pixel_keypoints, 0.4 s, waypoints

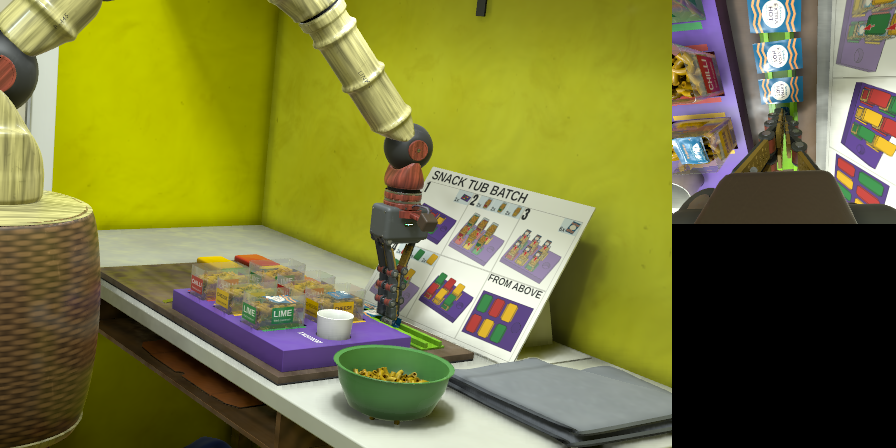R 94 142 1926, -10 98 18, 84 -2 54, 1. Base. Camera 1314, 9 -98 -18

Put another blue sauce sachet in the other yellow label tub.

R559455491548558492555558490 B500500500
